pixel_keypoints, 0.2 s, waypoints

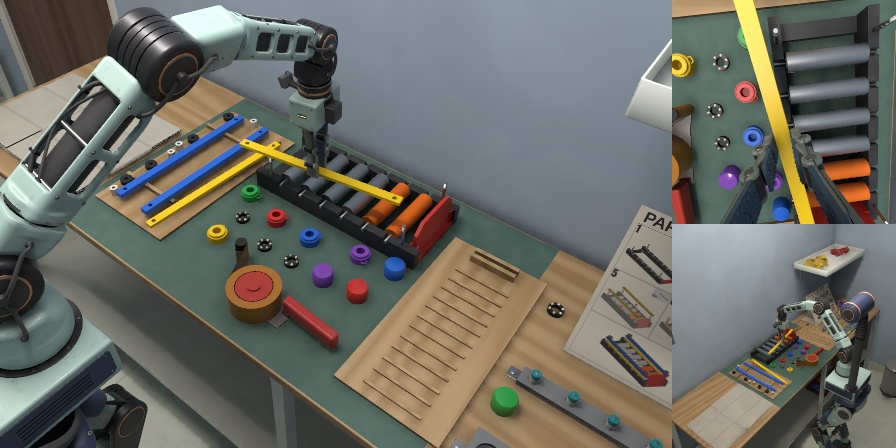R -40 -125 1218, 0 69 72, 49 -63 60, 19. Base. Camera 924, 2 -71 -70

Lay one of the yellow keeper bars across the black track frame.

R492349495489423501495416491 B500500500
